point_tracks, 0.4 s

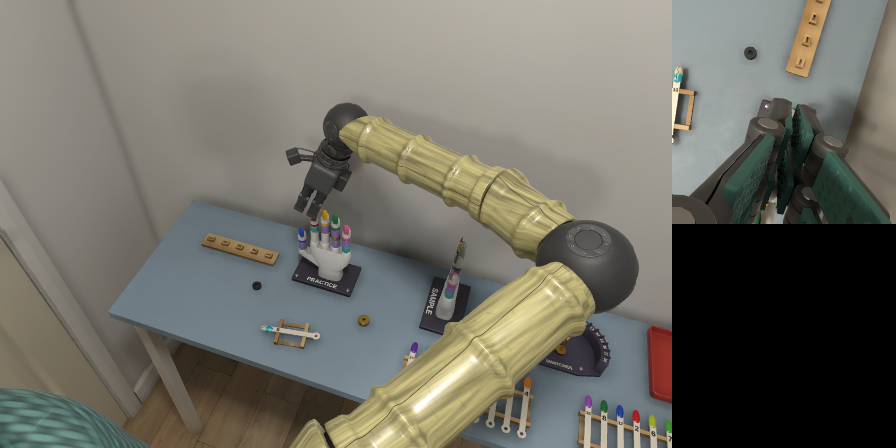R -59 -39 1136, -34 60 72, 31 -66 69, 3. Base. Camera 1824, 0 -68 -74
0: (325.8, 166.9, 1.049)
1: (305.3, 208.3, 1.128)
2: (309.1, 201.4, 1.144)
base: (0.000, 0.000, 0.000)

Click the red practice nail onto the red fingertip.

0: (325.9, 166.7, 1.050)
1: (305.3, 208.2, 1.129)
2: (309.2, 201.0, 1.145)
